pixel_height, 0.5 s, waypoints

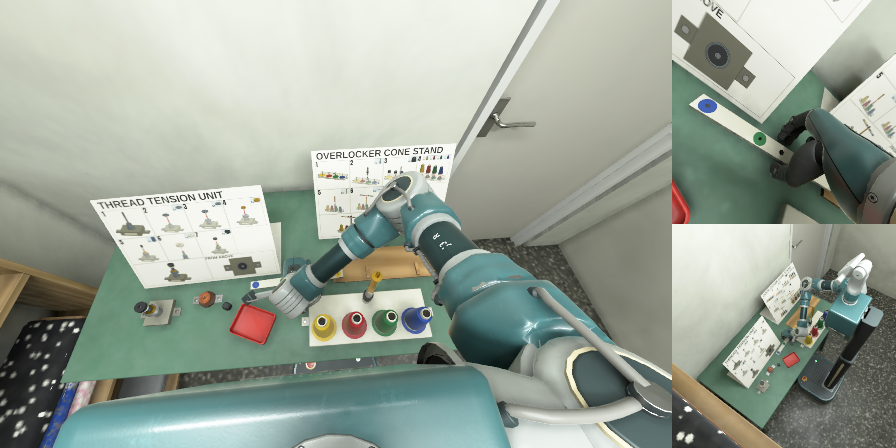R -124 741 227, 3 100 0, -13 0 99, 36, tips 15 22 124, 23 72 125, 6 72 125, -10 40 66, -21 39 60. Base. Head -5 60. Camera 758, 0 87 50, 100 0 0

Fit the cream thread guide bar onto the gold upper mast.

R296278016500500500490t500506500i500495500m500493500r500500498l499500499 B500500500 E500499
